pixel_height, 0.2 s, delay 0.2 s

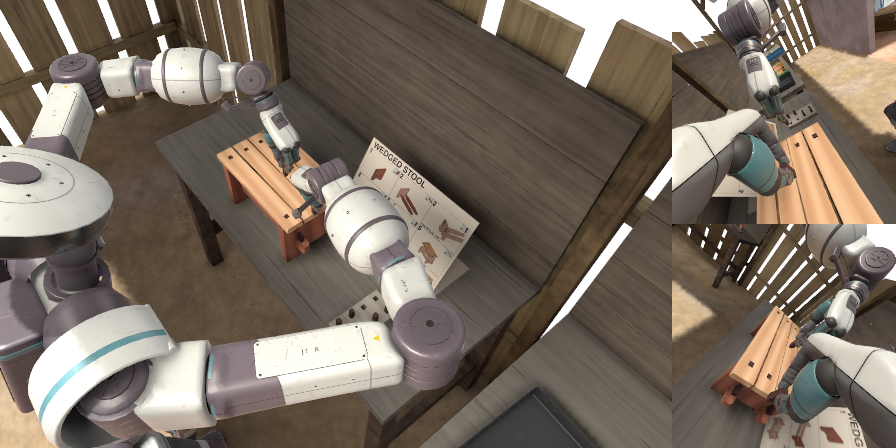R -63 1048 880, 16 97 16, -56 -4 83, 0, tips 21 43 152, 25 70 155, 9 56 78. L -147 1035 1008, 2 100 -1, -69 2 72, 0, tips 22 -45 153, 24 -72 155, 9 -56 79. Base. Camera 1323, 0 79 61, 100 0 0

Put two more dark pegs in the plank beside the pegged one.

R301189270501500500500t504515496i502484494m500500500 L262145286499499500501t502484495i502516495m500500500 B500500500
